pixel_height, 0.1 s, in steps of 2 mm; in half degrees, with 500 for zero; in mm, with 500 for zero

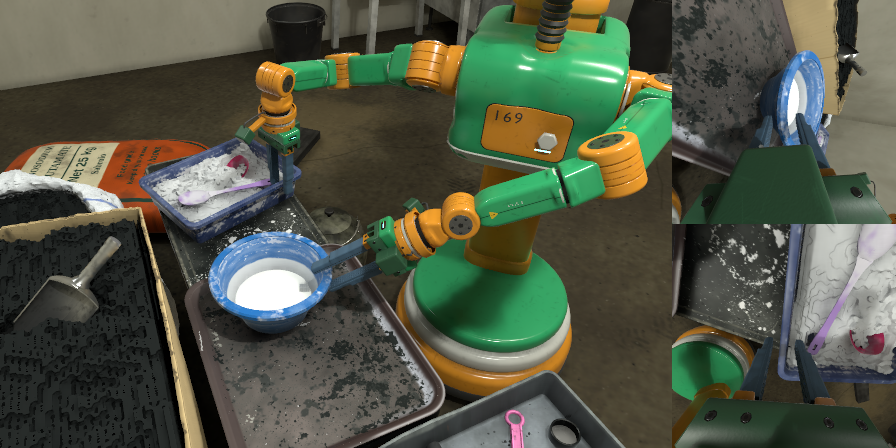R -111 639 914, -2 100 5, -68 -5 73, 32. L -13 606 615, -82 57 6, -57 -82 5, 34. Camera 1118, 0 63 77, 100 0 0

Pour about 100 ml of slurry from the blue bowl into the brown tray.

R280182240500500500500 L327274256500500500500
